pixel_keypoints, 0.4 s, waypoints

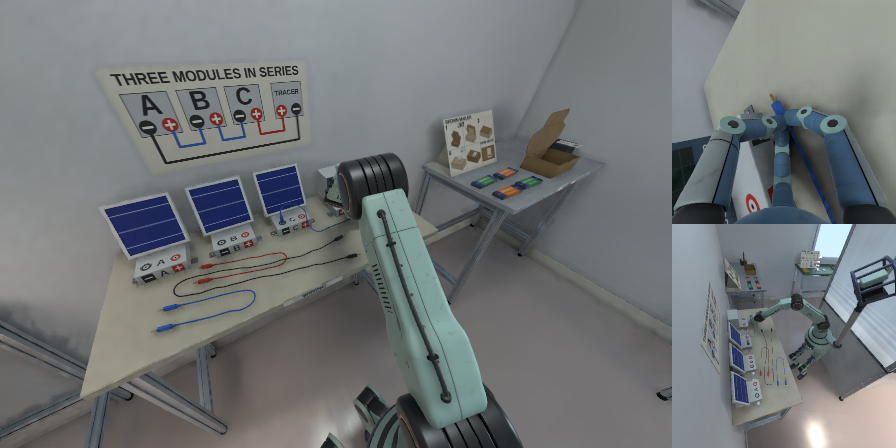R 111 -49 953, 43 19 88, -43 90 2, 2, tips 0 -5 140, 10 2 143, -10 3 143. Base. Camera 1443, 0 -77 -63

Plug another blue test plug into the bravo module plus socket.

R515468504529472501524487502t500485507i509509504m491509504
